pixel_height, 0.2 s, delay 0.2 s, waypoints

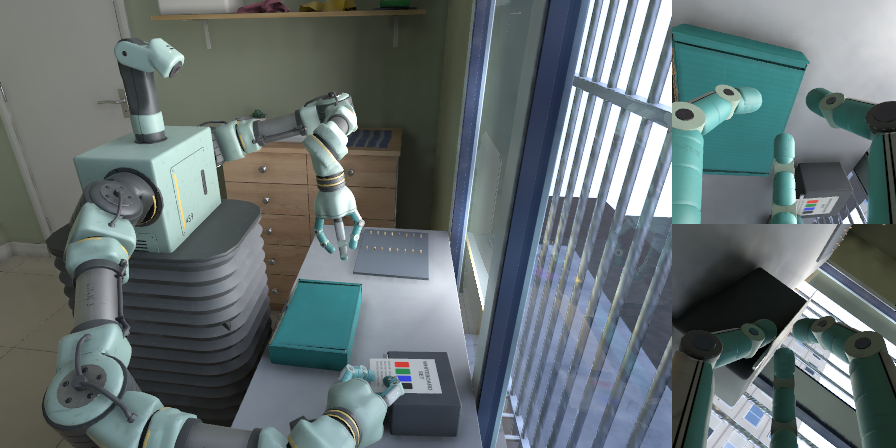R 57 545 516, 39 38 84, 16 -93 34, 16, tips 0 -15 147, 14 8 147, -15 8 147. L 5 476 852, 14 99 -2, 81 -10 58, 39, tips 0 28 147, 24 -14 146, -24 -14 146. Base. Camera 626, -1 44 90, 100 2 0

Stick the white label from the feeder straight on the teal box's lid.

R376384081500500500484t500508500i492495500m508495500 L341247150500500500499t500499500i499500500m500500500 B500500500
